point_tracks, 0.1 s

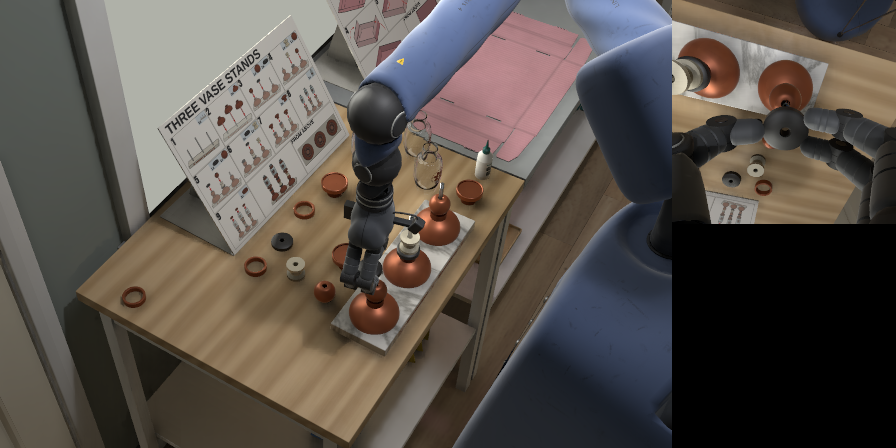R 59 80 1619, -1 67 74, -35 69 -63, 34, tips 0 -30 158, 15 27 160, -15 27 160. Base. Camera 1399, 1 -67 -74
0: (371.8, 222.8, 1.531)
1: (373.9, 257.8, 1.637)
2: (363.6, 280.1, 1.602)
3: (0.000, -0.030, 0.158)
4: (0.015, 0.027, 0.160)
5: (-0.015, 0.027, 0.160)
base: (0.000, 0.000, 0.000)

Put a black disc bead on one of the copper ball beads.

0: (378.6, 227.2, 1.530)
1: (378.8, 264.5, 1.632)
2: (371.5, 280.9, 1.607)
3: (0.000, -0.023, 0.155)
4: (0.015, 0.022, 0.158)
5: (-0.015, 0.022, 0.157)
